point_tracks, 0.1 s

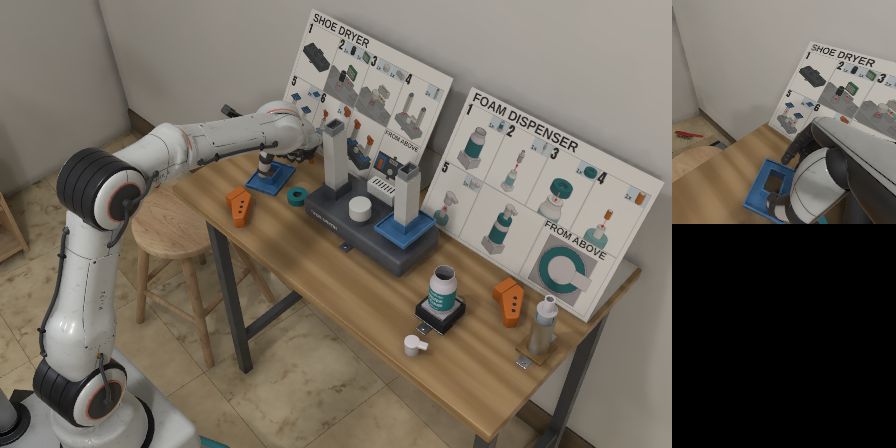R -144 -142 1683, -30 53 79, 44 -66 61, 34, tips 21 29 176, 22 105 178, 9 62 105, -14 57 93, -30 55 85. Base. Camera 1966, -3 -69 -72
0: (284.8, 126.5, 1.588)
1: (265.8, 167.4, 1.667)
2: (277.4, 153.1, 1.699)
3: (0.021, 0.029, 0.176)
4: (0.022, 0.105, 0.178)
5: (0.009, 0.062, 0.105)
6: (-0.014, 0.057, 0.093)
7: (-0.030, 0.055, 0.085)
base: (0.000, 0.000, 0.000)

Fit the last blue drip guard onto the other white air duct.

0: (286.0, 132.5, 1.601)
1: (267.1, 172.9, 1.679)
2: (278.6, 158.7, 1.712)
6: (-0.015, 0.057, 0.093)
